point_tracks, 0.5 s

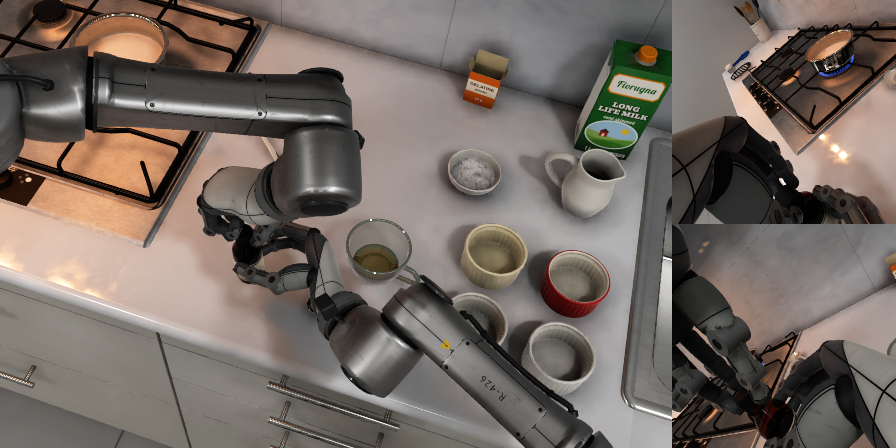R -111 37 1010, -92 -10 38, 31 -78 55, 31, tips 15 26 134, 25 72 135, 7 74 135, -11 72 130. L -115 10 968, -6 56 83, 89 40 -21, 17, tips 16 -33 134, 26 -65 135, 7 -66 136, -11 -43 69. Camera 1867, 6 -56 -82
0: (334.8, 262.1, 0.965)
1: (243.1, 267.1, 0.996)
2: (257.3, 236.1, 1.024)
3: (0.015, 0.026, 0.134)
4: (0.025, 0.072, 0.135)
5: (0.007, 0.074, 0.135)
6: (-0.011, 0.072, 0.130)
10: (239.1, 171.7, 0.869)
11: (255.9, 236.5, 0.964)
12: (230.6, 224.8, 0.972)
13: (0.016, -0.033, 0.134)
14: (0.026, -0.065, 0.135)
15: (0.007, -0.066, 0.136)
16: (-0.011, -0.043, 0.069)

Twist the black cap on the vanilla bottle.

0: (334.9, 261.8, 0.965)
1: (245.3, 262.2, 1.000)
2: (255.5, 240.3, 1.020)
3: (0.015, 0.059, 0.123)
4: (0.023, 0.055, 0.129)
5: (0.006, 0.065, 0.132)
6: (-0.010, 0.069, 0.130)
10: (239.9, 170.2, 0.868)
11: (251.5, 227.9, 0.969)
12: (235.9, 231.4, 0.965)
13: (0.018, -0.053, 0.128)
14: (0.024, -0.055, 0.132)
15: (0.007, -0.056, 0.131)
16: (-0.011, -0.045, 0.063)
